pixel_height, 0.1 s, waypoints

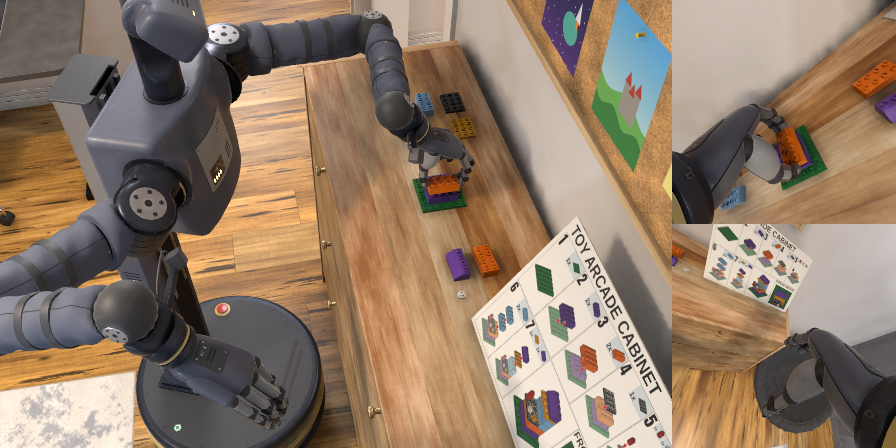R -170 910 469, 0 100 0, 98 0 -22, 96, tips 15 -12 123, 21 106 124, 4 106 125, -13 107 122, -28 104 102. L 176 1126 1057, -1 100 0, -99 -1 -17, 58, tips 15 -10 124, 24 -84 125, 6 -84 125, -10 -43 56, -22 -42 51. Base. Camera 1187, -3 77 64, 100 4 0

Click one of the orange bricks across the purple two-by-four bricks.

R238393277 L442179059500500500484t503458489i499522497m500520495r500500501l501500500 B500500499
